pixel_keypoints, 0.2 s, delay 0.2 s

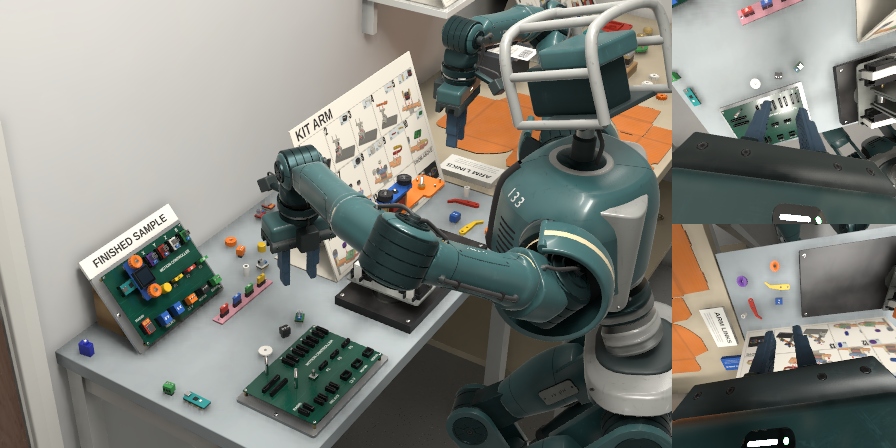R 228 -166 1974, 0 83 55, -46 49 -74, 25. L -62 80 1692, -3 80 60, 90 -24 36, 36. Base. Camera 1935, 0 -84 -54

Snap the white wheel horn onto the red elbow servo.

R622284500 L428548512444626511417646505 B500500500
